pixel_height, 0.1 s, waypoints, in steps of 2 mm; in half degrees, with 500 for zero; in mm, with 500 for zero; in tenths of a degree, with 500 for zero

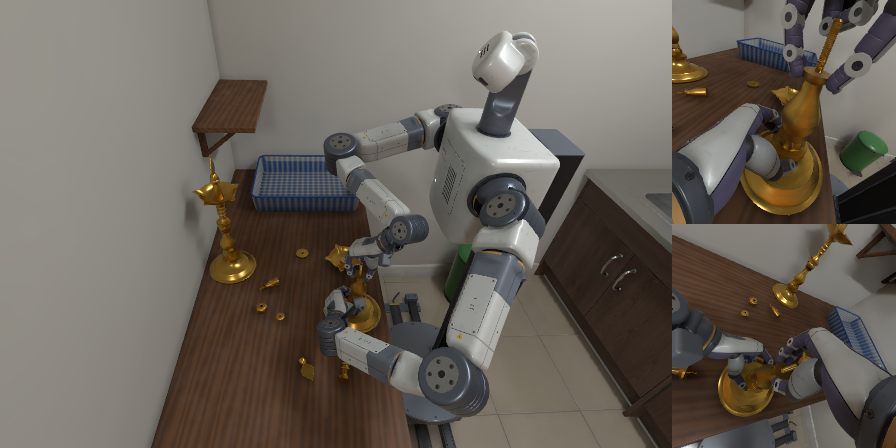R 94 743 668, 0 100 -2, -88 1 47, 22, tips 15 27 124, 24 63 125, 7 66 125, -10 43 56, -22 42 51. L 91 870 669, 61 64 47, 55 10 -83, 39, tips 15 -21 124, 24 -77 125, 7 -71 125, -10 -43 56, -22 -42 51. Base. Camera 1721, 2 64 76, 100 -4 0

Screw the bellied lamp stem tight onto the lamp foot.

R359272489502494500486t500501500i500499500m500499500r500500500l501498501 L354301425499500499486t504470491i498514498m499518493r500501500l500500500 B500501500
